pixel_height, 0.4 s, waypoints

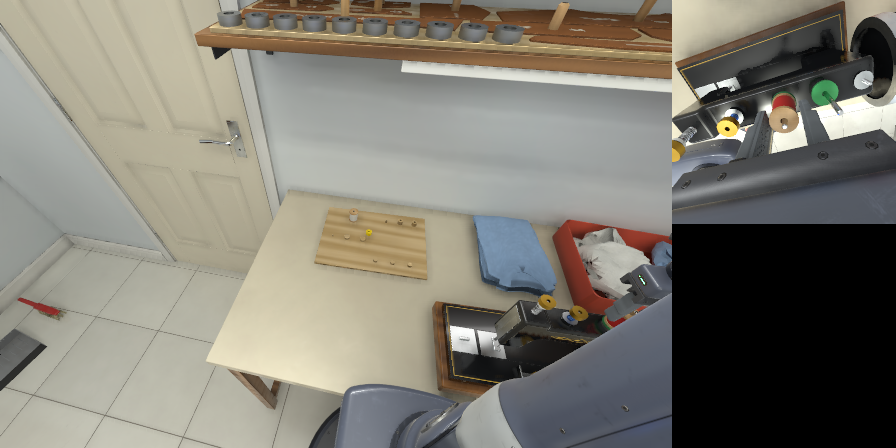R 526 484 213, 0 100 0, 99 0 -16, 38. Base. Camera 766, 0 74 67, 100 0 0

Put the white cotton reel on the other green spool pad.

R641298326500500500500
